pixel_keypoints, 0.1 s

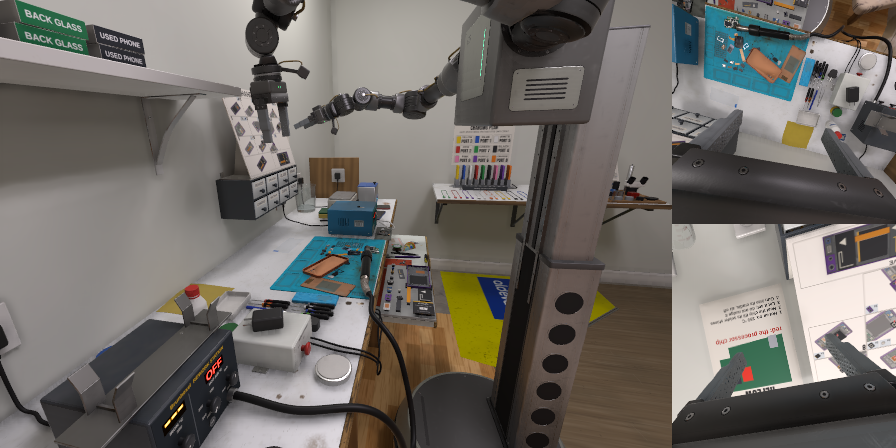R -152 -435 1368, -89 32 33, -24 30 -92, 110. L -146 -223 769, 10 92 37, -20 39 -90, 110. Base. Camera 528, -3 -95 -30

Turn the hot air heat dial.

R489335500 L436307517438392537457371523 B500500500
